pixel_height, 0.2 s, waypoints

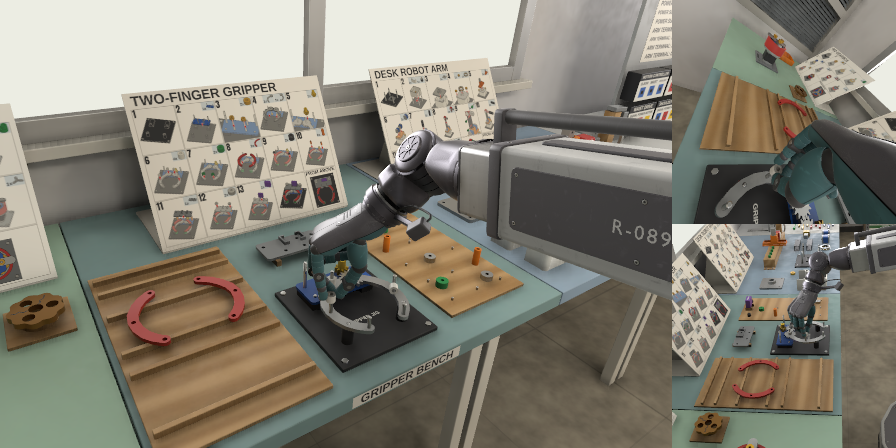R 16 437 603, -2 100 -1, -100 -2 3, 3, tips 15 39 122, 23 62 123, 6 52 122, -8 30 70, -17 31 63. Base. Camera 510, 2 48 88, 100 -5 0

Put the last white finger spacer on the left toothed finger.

R332292068500500500497t501504498i499497499m500500500r500500499l501500501 B500500500
